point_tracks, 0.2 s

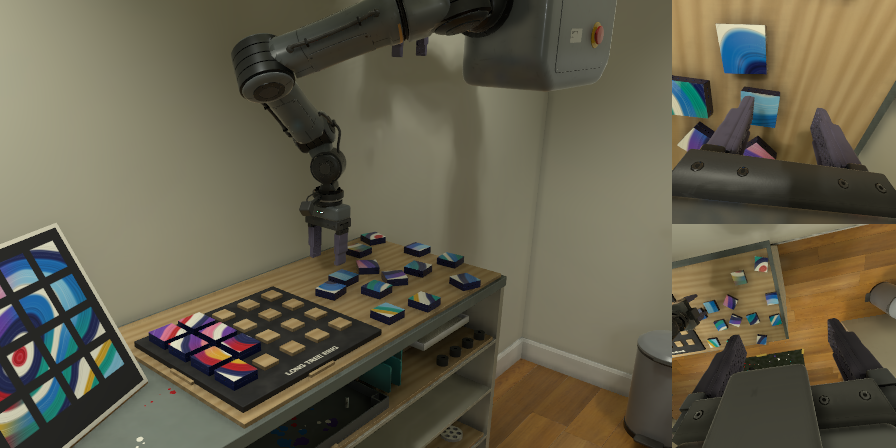R 186 -436 1586, -1 95 31, 66 -22 71, 94. L -19 71 1426, -1 95 30, -75 -21 62, 64. Base. Camera 577, 1 -95 -31
0: (410.7, 0.2, 1.549)
1: (395.2, 51.2, 1.545)
2: (421.4, 49.9, 1.626)
10: (327.1, 203.3, 1.390)
11: (313.1, 249.8, 1.452)
12: (340.7, 258.6, 1.400)
base: (0.000, 0.000, 0.000)

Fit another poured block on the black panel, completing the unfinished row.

0: (410.8, 0.2, 1.549)
1: (395.2, 51.2, 1.545)
2: (421.4, 50.0, 1.627)
10: (338.0, 198.2, 1.446)
11: (324.1, 243.0, 1.509)
12: (351.2, 251.3, 1.457)
